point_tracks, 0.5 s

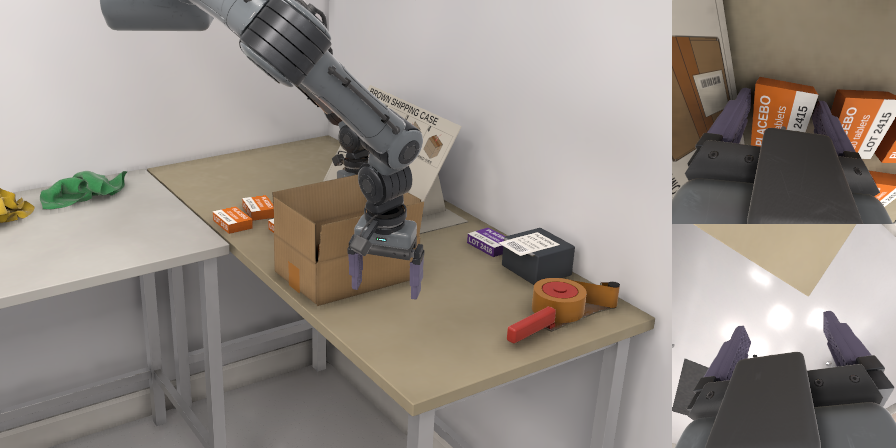R 86 104 1596, 4 85 53, 95 14 -29, 94. L 58 -19 2366, 4 95 32, -93 15 -34, 80. Base. Camera 972, 1 -91 -41
0: (384.5, 224.1, 1.533)
1: (353.5, 278.2, 1.613)
2: (417.4, 288.8, 1.580)
10: (356.3, 169.9, 2.327)
11: (339.6, 218.3, 2.349)
12: (375.6, 212.5, 2.383)
base: (0.000, 0.000, 0.000)

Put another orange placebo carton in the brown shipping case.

10: (356.4, 170.0, 2.327)
11: (340.9, 218.2, 2.350)
12: (374.4, 212.8, 2.381)
